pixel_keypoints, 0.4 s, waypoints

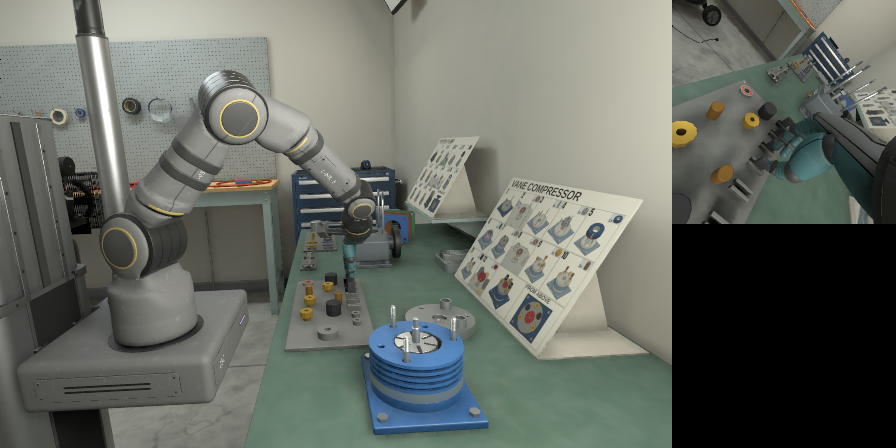R 36 114 926, 4 98 20, -4 -20 98, 14, tips 13 26 104, 20 53 106, 5 53 105. Base. Camera 368, -4 -98 -20

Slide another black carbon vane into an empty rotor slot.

R512511505516589501514580509t500500500i500499500m500500500 B500500500
